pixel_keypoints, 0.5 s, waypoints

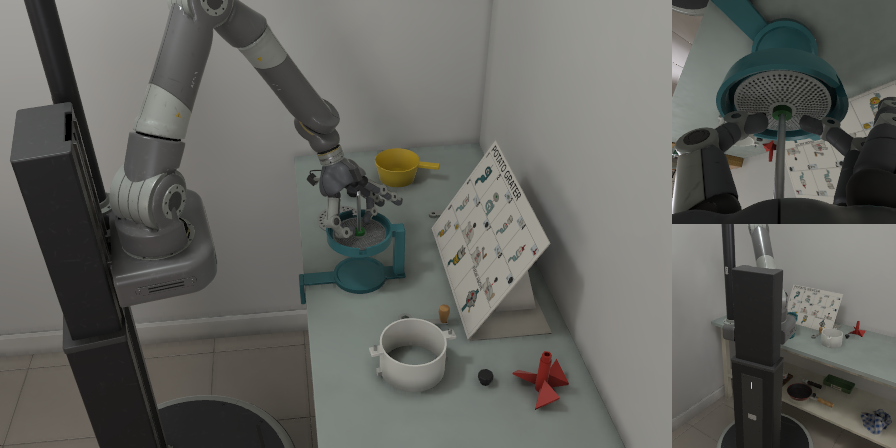R 57 8 1766, 36 88 30, 64 -47 60, 38, tips 0 -32 159, 30 121 160, 0 30 161, -30 121 160. Base. Camera 1212, -3 -80 -60

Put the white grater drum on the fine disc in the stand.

R509406471507498456546454488t500452518i500502497m500550517r500502497 B500500500
